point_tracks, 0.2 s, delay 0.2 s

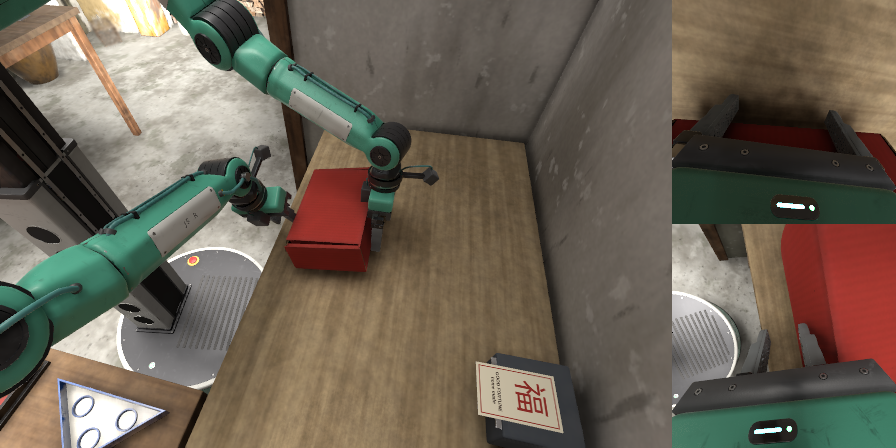R -116 -13 767, 38 32 87, 92 -3 -39, 36. L 99 8 765, 1 73 68, -23 66 -71, 110. Base. Camera 633, -3 -63 -78
0: (253.4, 197.2, 0.663)
1: (273.9, 217.7, 0.778)
2: (295.0, 216.9, 0.756)
10: (383.1, 183.7, 0.684)
11: (374.5, 246.7, 0.719)
12: (382.1, 208.4, 0.812)
base: (0.000, 0.000, 0.000)

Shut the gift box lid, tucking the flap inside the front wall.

0: (257.6, 199.3, 0.660)
1: (275.3, 219.1, 0.777)
2: (298.3, 219.0, 0.755)
10: (372.5, 193.5, 0.683)
11: (364.4, 253.5, 0.732)
12: (374.0, 211.1, 0.815)
